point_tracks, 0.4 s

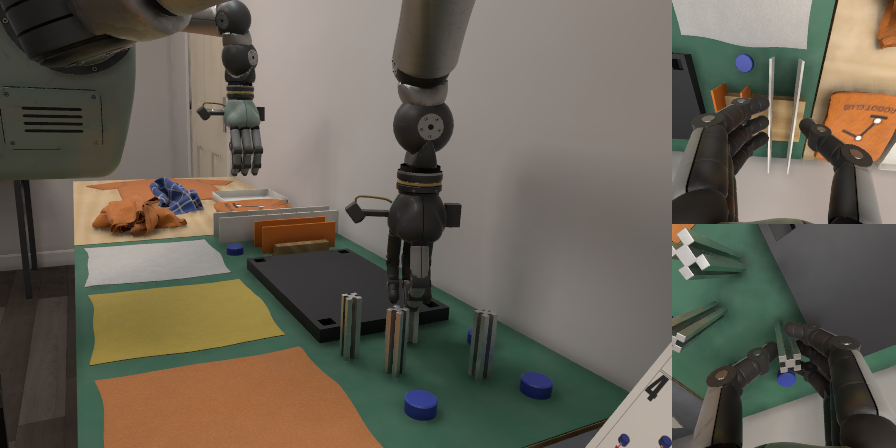R 105 99 731, -3 97 24, -3 -24 97, 14, tips 0 -14 144, 23 9 144, 0 18 147, -23 9 144. L -212 -129 1178, -3 97 23, -44 -22 87, 33, tips 0 26 145, 23 -24 147, 0 -24 147, -23 -24 147. Base. Camera 330, 4 -97 -23
0: (416.4, 210.2, 0.702)
1: (412.8, 299.2, 0.714)
2: (408.6, 290.0, 0.747)
3: (0.000, -0.014, 0.144)
4: (0.023, 0.009, 0.144)
5: (0.000, 0.018, 0.147)
6: (-0.023, 0.009, 0.144)
10: (239.7, 110.7, 1.150)
11: (237.1, 164.0, 1.201)
12: (243.9, 166.9, 1.155)
13: (0.000, 0.026, 0.145)
14: (0.023, -0.024, 0.147)
15: (0.000, -0.024, 0.147)
16: (-0.023, -0.024, 0.147)
base: (0.000, 0.000, 0.000)

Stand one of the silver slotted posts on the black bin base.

0: (416.8, 204.4, 0.700)
1: (412.3, 291.8, 0.719)
2: (409.9, 286.5, 0.738)
3: (0.000, -0.013, 0.143)
4: (0.023, 0.012, 0.146)
5: (0.000, 0.010, 0.145)
6: (-0.023, 0.012, 0.146)
10: (239.7, 110.7, 1.150)
11: (237.2, 164.0, 1.200)
12: (243.9, 166.9, 1.155)
